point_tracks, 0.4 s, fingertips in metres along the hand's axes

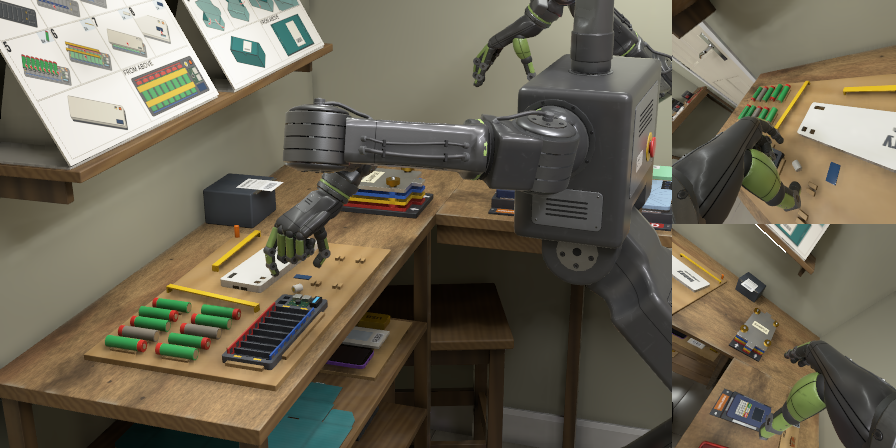R 344 -286 2051, 3 94 34, -90 -12 41, 96, tips 15 -12 123, 21 106 124, 4 106 125, -13 107 122, -28 104 102. L -66 73 1722, -3 92 38, 88 -16 45, 42, tips 15 -8 119, 15 -87 122, 6 -43 74, -10 -41 66, -22 -39 59. Base. Camera 721, -3 -94 -35
0: (506.7, 21.7, 2.009)
1: (533.3, 83.3, 2.027)
2: (477.6, 79.6, 2.075)
3 thumb: (0.015, -0.012, 0.123)
4 index: (0.021, 0.106, 0.124)
5 middle: (0.004, 0.106, 0.125)
6 ring: (-0.013, 0.107, 0.122)
7 little: (-0.028, 0.104, 0.102)
10: (297.1, 199.9, 1.676)
11: (312.2, 262.5, 1.736)
12: (279.3, 269.0, 1.708)
13 thumb: (0.015, -0.008, 0.119)
14 index: (0.015, -0.087, 0.122)
15 middle: (0.006, -0.043, 0.074)
16 ring: (-0.010, -0.041, 0.066)
17 little: (-0.022, -0.039, 0.059)
base: (0.000, 0.000, 0.000)

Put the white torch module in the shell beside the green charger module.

0: (506.8, 21.6, 2.008)
1: (533.4, 83.2, 2.026)
2: (477.6, 79.5, 2.074)
10: (293.8, 205.9, 1.656)
11: (306.2, 265.9, 1.721)
12: (284.7, 266.4, 1.720)
13 thumb: (0.017, -0.026, 0.106)
14 index: (0.017, -0.068, 0.107)
15 middle: (0.006, -0.043, 0.073)
17 little: (-0.021, -0.039, 0.059)
